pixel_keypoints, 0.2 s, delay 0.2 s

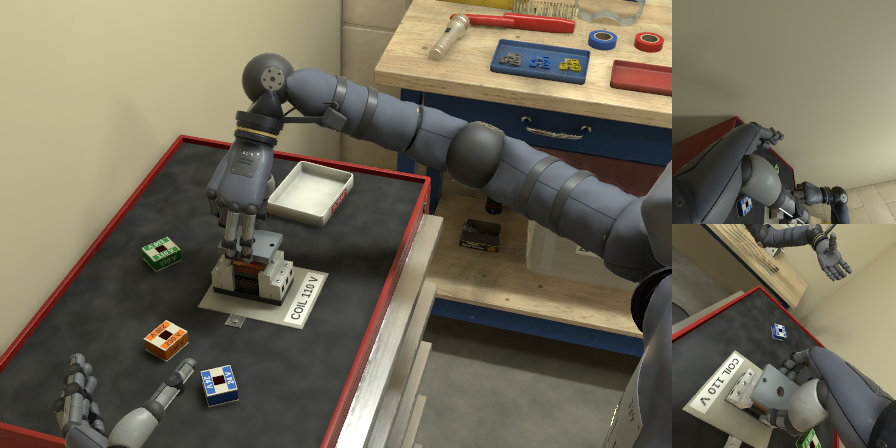R -120 21 1312, -7 77 63, -29 59 -76, 49, tips 15 14 125, 24 78 125, 6 78 125, -10 42 56, -22 42 51. L -196 140 900, 18 -72 67, 95 -3 -30, 96, tips 15 12 123, 21 -106 124, 4 -106 125, -13 -107 122, -28 -104 102. Camera 918, 0 -79 -61

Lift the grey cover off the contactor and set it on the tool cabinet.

R419408499424494494410530503t503540488i498479496m500480494r500501499l500500500 L251872500
